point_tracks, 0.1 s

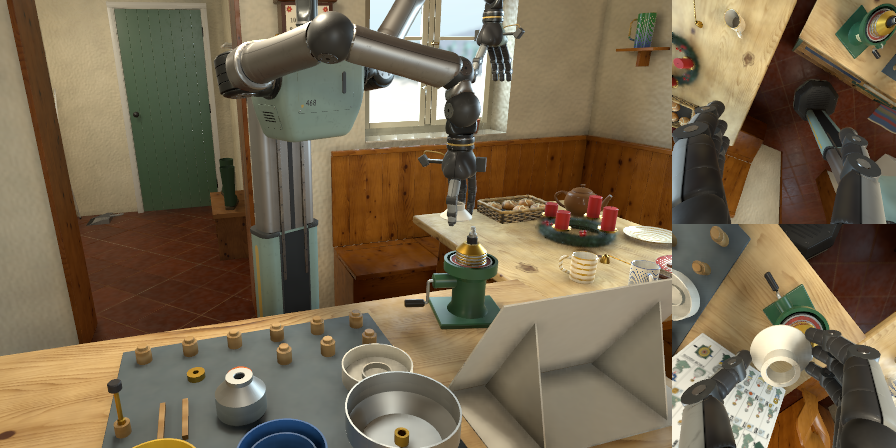R 280 -27 1117, 3 94 33, 43 -31 85, 69, tips 0 -47 145, 23 32 147, 0 40 147, -23 32 147. L 449 -435 1420, 2 95 32, -77 21 -60, 126, tips 0 76 145, 23 -74 147, 0 -74 147, -23 -74 147. Base. Camera 607, -2 -95 -31
0: (458.6, 160.3, 1.077)
1: (451.4, 217.0, 1.079)
2: (459.7, 206.0, 1.155)
3: (0.000, -0.047, 0.145)
4: (0.023, 0.032, 0.147)
5: (0.000, 0.040, 0.147)
6: (-0.023, 0.032, 0.147)
10: (490.6, 32.1, 1.383)
11: (472.1, 76.5, 1.377)
12: (501.1, 75.1, 1.464)
13: (0.000, 0.076, 0.145)
14: (0.023, -0.074, 0.147)
15: (0.000, -0.074, 0.147)
16: (-0.023, -0.074, 0.147)
base: (0.000, 0.000, 0.000)

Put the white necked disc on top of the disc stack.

0: (473.3, 164.4, 1.100)
1: (467.2, 219.0, 1.107)
2: (473.2, 209.8, 1.170)
3: (0.000, -0.042, 0.145)
4: (0.023, 0.029, 0.146)
5: (0.000, 0.039, 0.147)
6: (-0.023, 0.029, 0.146)
10: (490.6, 32.2, 1.383)
11: (472.2, 76.5, 1.377)
12: (501.2, 75.1, 1.464)
